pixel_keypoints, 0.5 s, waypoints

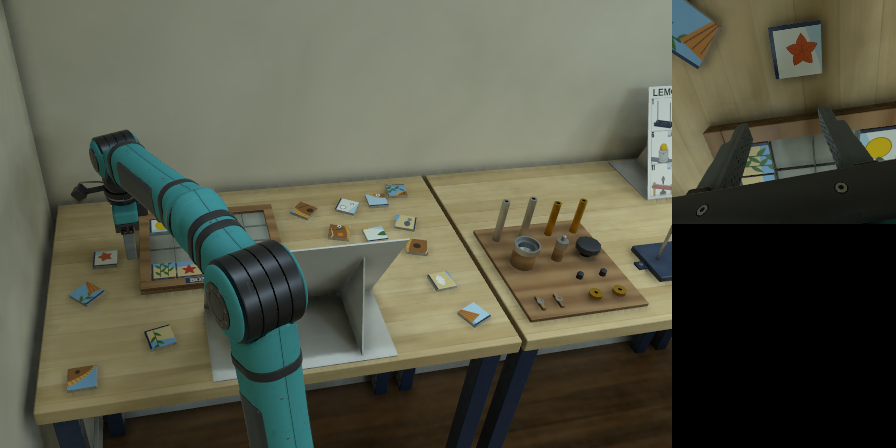R -443 41 1453, -7 79 61, -31 -60 74, 65. Base. Camera 1010, 7 -79 -61

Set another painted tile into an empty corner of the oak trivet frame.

R261464513270548512267513511 B500500500
